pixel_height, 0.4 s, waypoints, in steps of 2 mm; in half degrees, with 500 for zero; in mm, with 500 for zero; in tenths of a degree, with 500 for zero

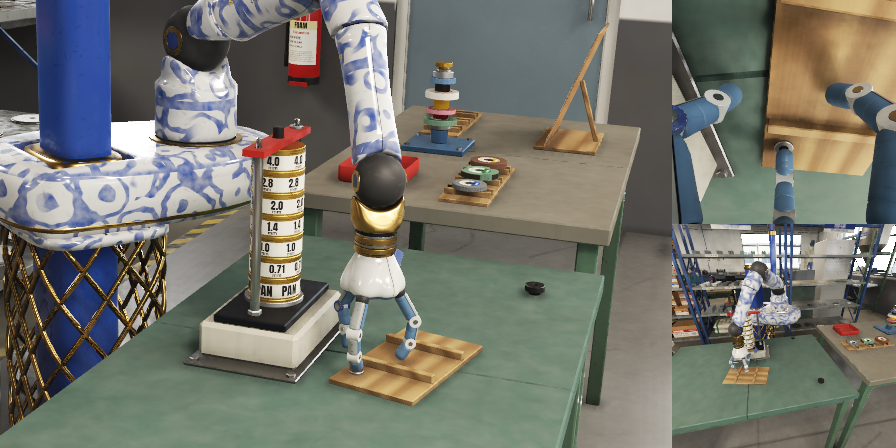R 74 618 1496, -1 100 0, 61 0 -79, 77, tips 0 -47 146, 41 23 147, -39 23 146. Base. Camera 1384, 1 28 96, 100 -4 0

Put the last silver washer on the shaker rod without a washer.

R366345387501500500501t500501500i499500500m498501501 B500500500
